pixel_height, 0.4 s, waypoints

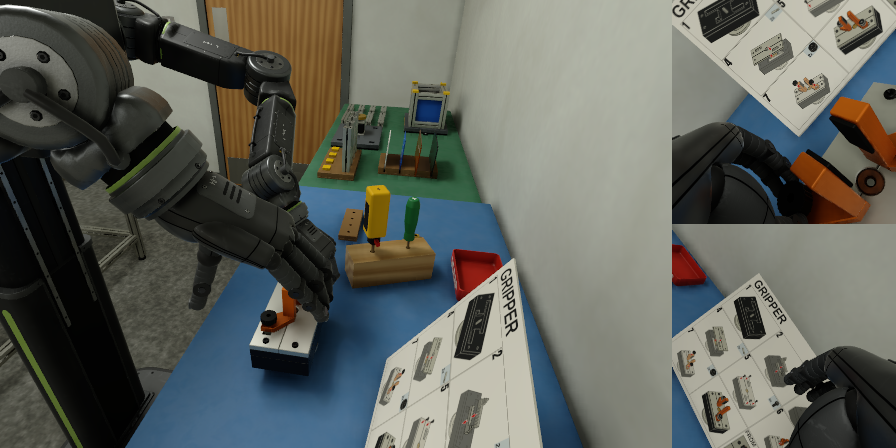R -59 222 248, 0 100 0, 100 0 10, 81, tips 13 -10 103, 18 89 104, 3 90 105, -11 90 102, -24 88 86. L -28 458 554, -1 100 0, -89 0 45, 20, tips 11 -25 104, 20 -58 105, 6 -57 104, -8 -34 49, -18 -34 44. Base. Camera 570, 1 51 86, 100 -3 0

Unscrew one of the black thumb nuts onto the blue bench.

R258296348t500500500i500500500m500500500r500500500l500500500 L313282113500517500502t500502500i500498500m500499500r500500500l500500500 B500499501
